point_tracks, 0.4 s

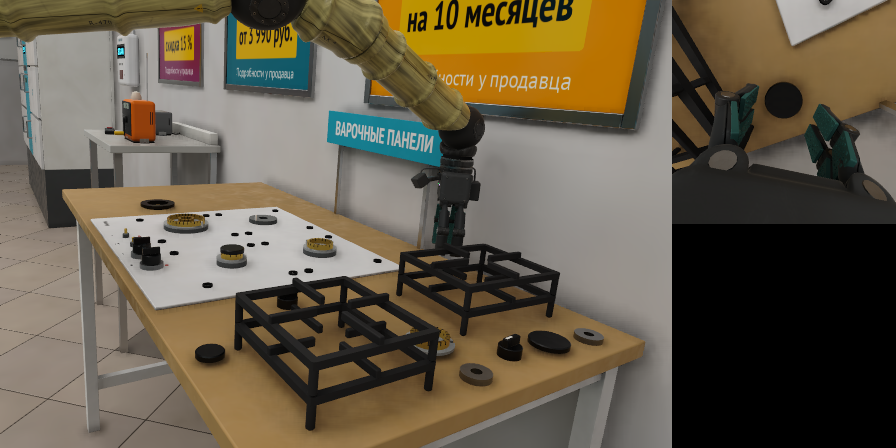R 223 38 1065, -7 97 24, 12 -23 97, 72. Base. Camera 344, 7 -97 -24
0: (453.0, 183.4, 1.036)
1: (447.5, 248.4, 1.020)
2: (443.7, 236.2, 1.109)
base: (0.000, 0.000, 0.000)

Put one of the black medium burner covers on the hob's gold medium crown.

0: (450.8, 203.0, 1.044)
1: (445.4, 267.7, 1.029)
2: (441.9, 254.0, 1.118)
